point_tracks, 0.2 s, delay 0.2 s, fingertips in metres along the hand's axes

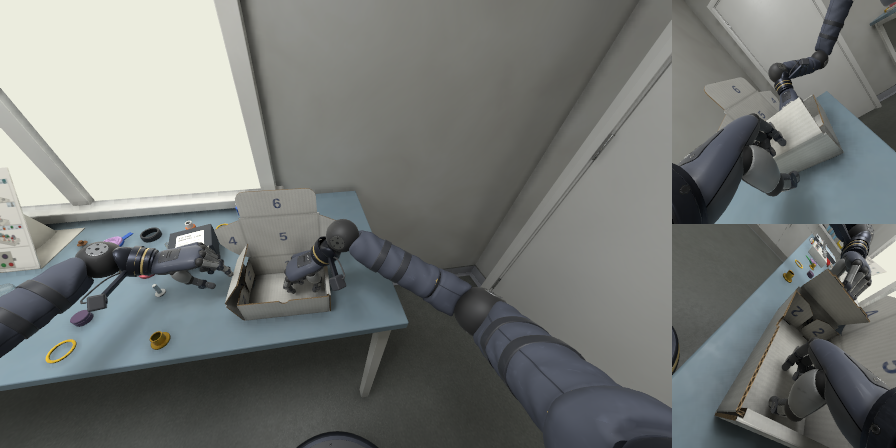R -89 180 613, 0 71 70, -100 5 -6, 28, tips 14 16 124, 15 75 125, 6 44 73, -10 40 65, -21 39 58. L -288 136 554, 50 57 65, -83 54 16, 28, tips 15 -17 124, 15 -76 125, 6 -44 75, -10 -40 66, -21 -39 60. Base. Camera 550, 0 -76 -65
0: (297.3, 263.1, 0.529)
1: (311.2, 288.1, 0.614)
2: (293.4, 289.3, 0.612)
3 thumb: (0.014, 0.016, 0.124)
4 index: (0.015, 0.075, 0.125)
5 middle: (0.006, 0.044, 0.073)
6 ring: (-0.010, 0.040, 0.065)
7 little: (-0.021, 0.039, 0.058)
10: (171.0, 254.9, 0.475)
11: (211.4, 282.7, 0.558)
12: (225.7, 273.1, 0.550)
13 thumb: (0.015, -0.017, 0.124)
14 index: (0.015, -0.076, 0.125)
15 middle: (0.006, -0.044, 0.075)
16 ring: (-0.010, -0.040, 0.066)
17 little: (-0.021, -0.039, 0.060)
base: (0.000, 0.000, 0.000)

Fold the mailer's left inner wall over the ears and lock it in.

0: (298.2, 266.2, 0.539)
1: (313.0, 290.6, 0.624)
2: (295.0, 292.1, 0.622)
3 thumb: (0.015, 0.016, 0.124)
4 index: (0.015, 0.077, 0.125)
6 ring: (-0.010, 0.041, 0.064)
10: (198.4, 250.9, 0.483)
11: (233.2, 279.6, 0.565)
12: (248.2, 270.1, 0.558)
14 index: (0.014, -0.077, 0.125)
